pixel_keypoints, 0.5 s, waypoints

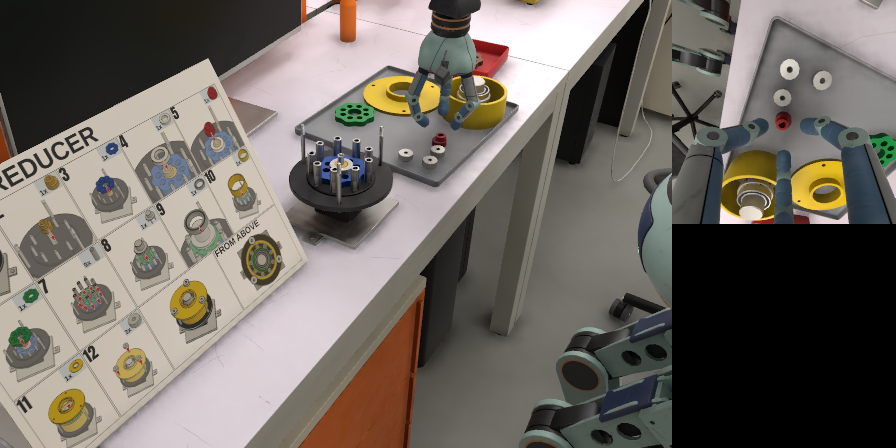R 176 -181 1203, 0 79 61, -74 -41 54, 42, tips 0 -29 146, 25 15 146, -25 14 147. Base. Camera 657, 0 -79 -61

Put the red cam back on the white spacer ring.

R609249507617357508590340506t500501500i498499500m502499500
